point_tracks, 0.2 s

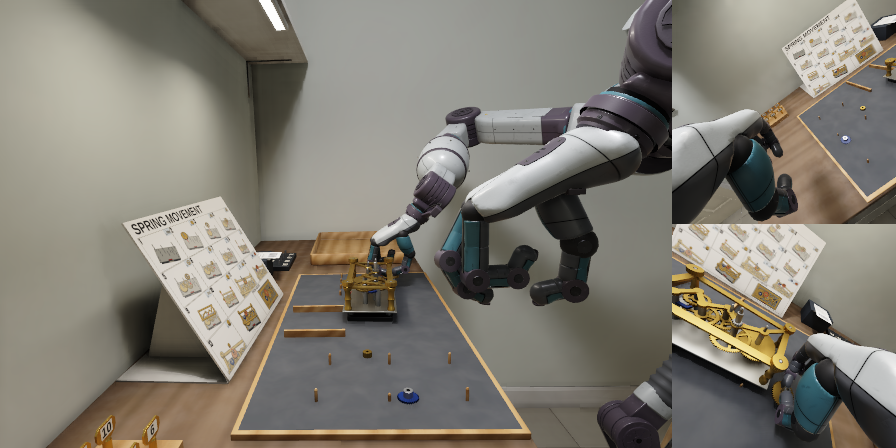R 143 138 1091, 3 99 16, -98 0 18, 0, tips 23 43 133, 28 68 136, 9 54 85. L 170 79 393, 3 99 16, 99 -1 -12, 18, tips 24 -31 133, 26 -85 135, 9 -54 93. Base. Camera 357, -3 -99 -16
0: (388.2, 230.6, 1.071)
1: (392.3, 274.9, 1.089)
2: (384.7, 274.7, 1.093)
3: (0.023, 0.043, 0.133)
4: (0.028, 0.068, 0.136)
5: (0.009, 0.054, 0.085)
10: (516.5, 179.6, 0.374)
11: (532.0, 305.1, 0.391)
12: (491.0, 304.6, 0.395)
13: (0.024, -0.031, 0.133)
14: (0.026, -0.085, 0.135)
15: (0.009, -0.054, 0.093)
base: (0.000, 0.000, 0.000)

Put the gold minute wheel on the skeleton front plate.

0: (387.8, 215.6, 1.069)
1: (392.0, 260.2, 1.087)
2: (384.3, 260.1, 1.091)
3: (0.025, 0.049, 0.130)
4: (0.029, 0.060, 0.131)
5: (0.009, 0.054, 0.082)
10: (517.0, 179.1, 0.374)
11: (532.5, 304.6, 0.391)
12: (491.4, 304.1, 0.395)
13: (0.024, -0.032, 0.133)
